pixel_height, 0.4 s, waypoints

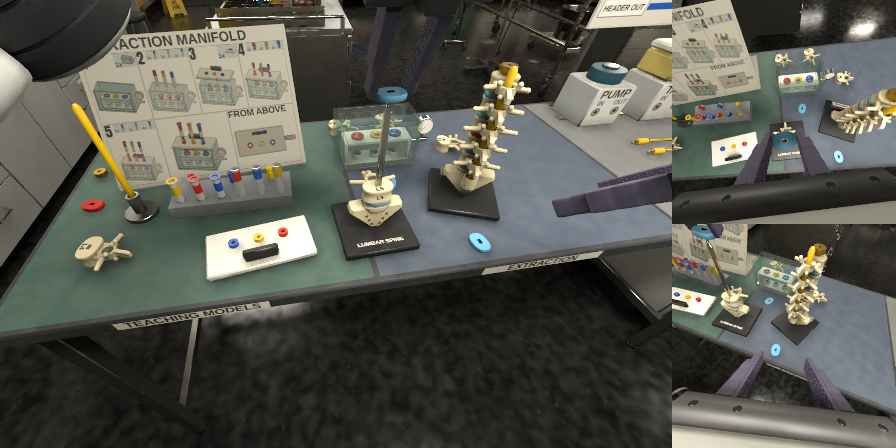R 326 257 295, -24 78 57, 92 -1 40, 75. L 73 162 412, -10 91 39, 97 0 23, 43. Base. Head 5 46. Camera 441, 0 72 69, 100 0 0

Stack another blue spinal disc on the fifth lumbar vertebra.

R589196183 L389090269493498499490 B500500500
